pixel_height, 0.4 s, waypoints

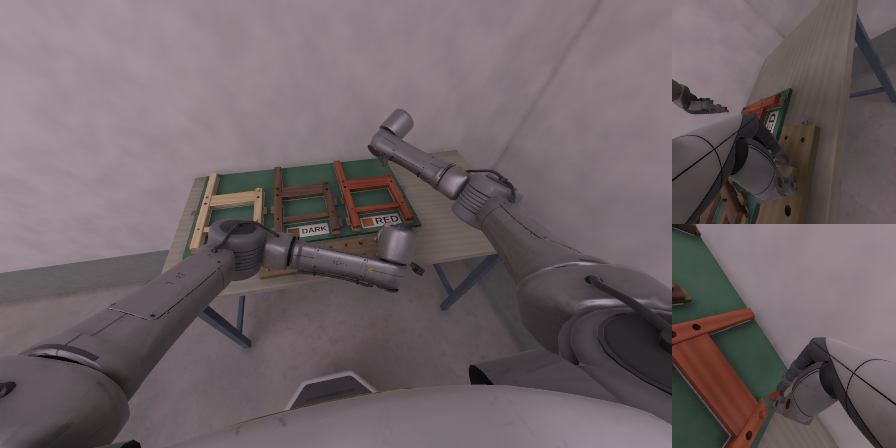R 190 527 776, 29 95 11, -35 0 94, 1, tips 16 38 134, 18 60 136, 7 49 68, -11 46 61. L 146 610 405, -28 95 15, -50 -1 -87, 10, tips 15 -32 135, 17 -69 136, 7 -47 80, -10 -43 71. Base. Camera 638, 0 77 64, 100 0 0

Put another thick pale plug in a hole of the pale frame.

R382160105501500499499t501508498i500492497m500500500r500499500 L380249021500500500499t500500500i499499501m500500500r500500500 B500500500
